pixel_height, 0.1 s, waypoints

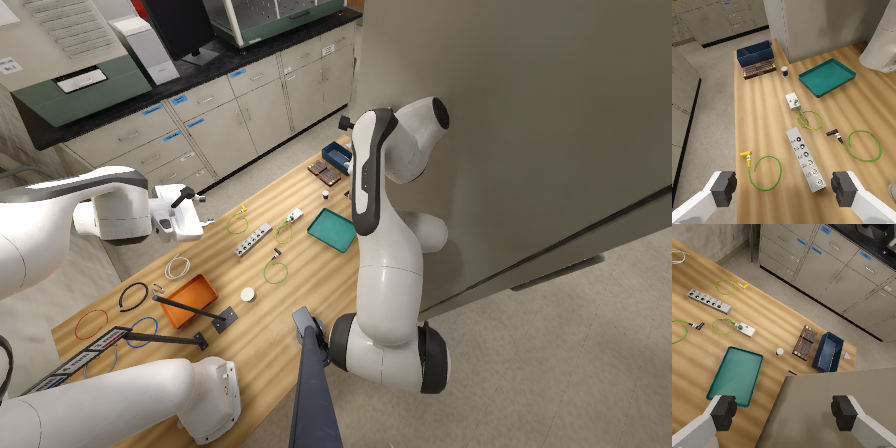R 53 479 541, -58 70 41, 32 -27 91, 80. L -433 621 414, 66 58 48, 49 16 -86, 80. Camera 897, 0 86 50, 100 0 0

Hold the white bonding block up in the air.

R352149418 L213206273
